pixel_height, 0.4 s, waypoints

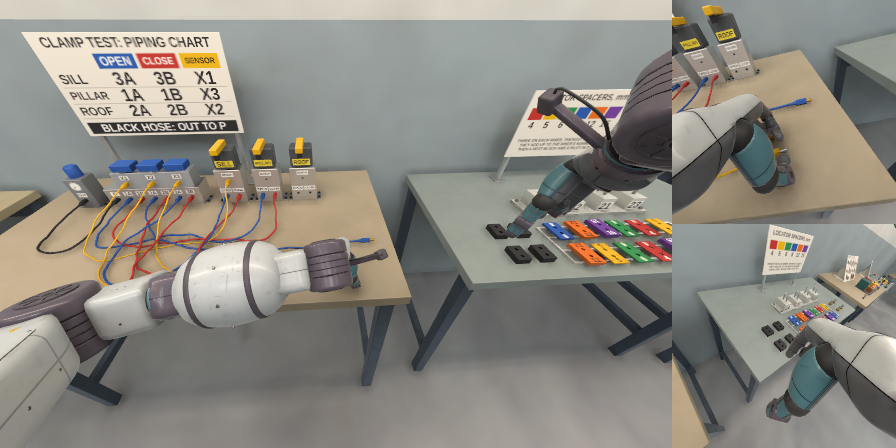R 363 274 340, -18 98 13, 83 7 56, 60, tips 22 3 153, 21 113 154, 9 54 92. L 45 526 415, 32 94 10, 25 2 -97, 13, tips 24 -35 133, 26 -82 135, 9 -54 93. Base. Head -4 40. Camera 531, 0 64 77, 100 0 0

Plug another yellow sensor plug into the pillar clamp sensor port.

R530218257500501500501t500500500i500500500m500500500 L343273005501501499501t500500500i500499500m500499500 B500501500
